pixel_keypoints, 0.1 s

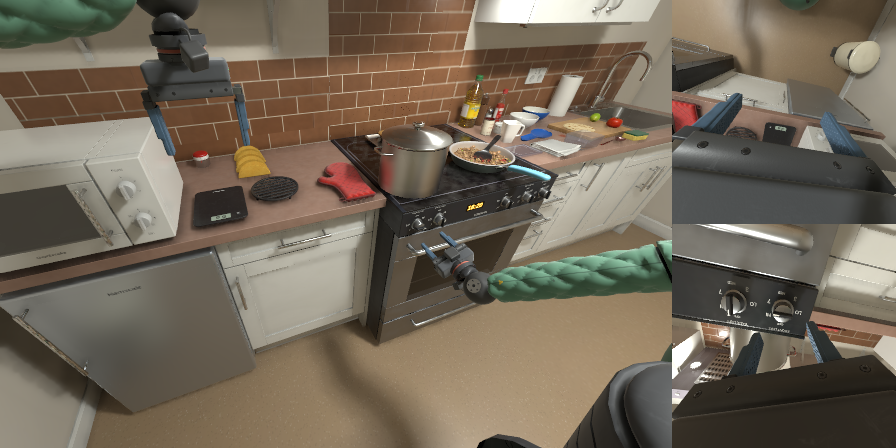R 325 58 903, -35 -57 74, -85 52 -1, 62. L -217 -140 463, 0 79 61, -93 22 -28, 110. Camera 1453, 0 -79 -61

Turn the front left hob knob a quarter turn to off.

R620560504 L349255500331384500412369500
